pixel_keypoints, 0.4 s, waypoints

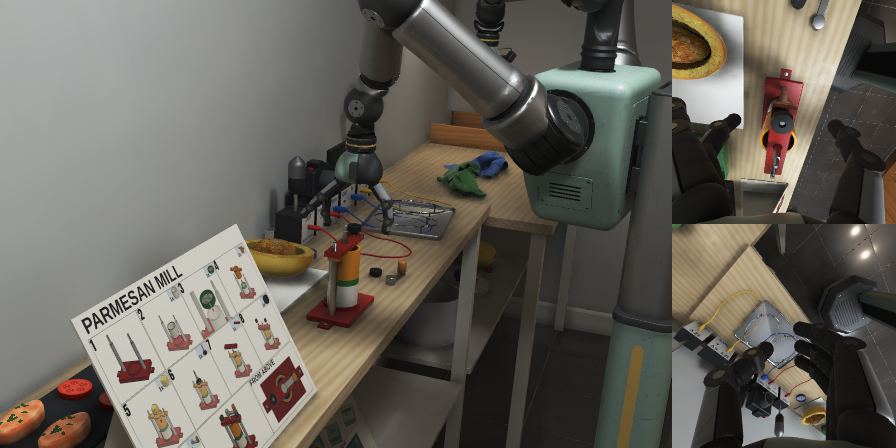R 375 -316 2298, -5 95 30, 56 28 -78, 24, tips 0 -22 144, 23 20 146, 0 20 146, -23 19 146. L 39 -3 1758, -5 95 30, 96 13 -25, 103, tips 0 62 145, 23 -102 129, 0 -58 147, -23 -102 129. Base. Camera 697, 5 -95 -30

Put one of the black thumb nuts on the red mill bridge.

R647248500636315501649319499t500500500i500499500m500500500r500499500 L522409500543501502495491498t500490500i500501501m500518500r500502501 B500500500
